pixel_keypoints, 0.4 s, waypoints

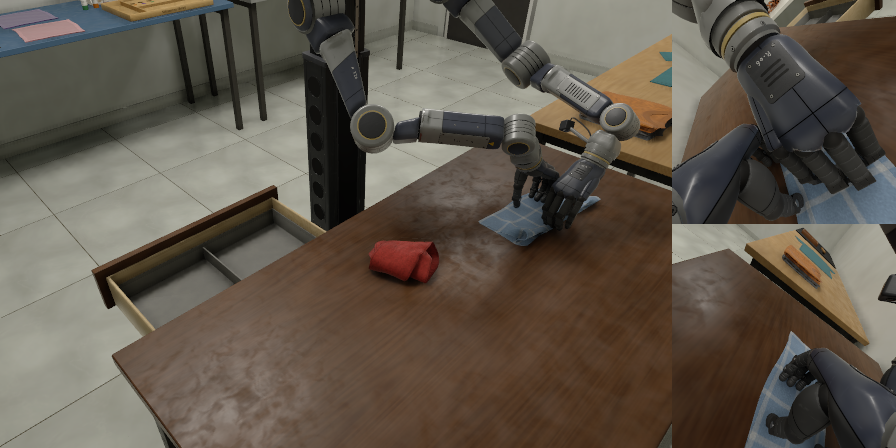R 461 -62 1240, 0 81 59, 81 -34 47, 47, tips 16 16 124, 21 78 125, 4 78 125, -12 79 122, -28 78 109. L 514 -19 1180, 2 80 60, 82 -36 46, 52, tips 15 -12 125, 21 -79 126, 4 -78 125, -13 -79 122, -28 -77 109. Base. Camera 835, -1 -81 -59

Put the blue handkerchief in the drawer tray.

R699397502680467505694456500t500505500i500492500m500492500r500491500l500491500 L733421502727482499711495504t500493500i500508500m500508500r500509500l500510500 B500500500
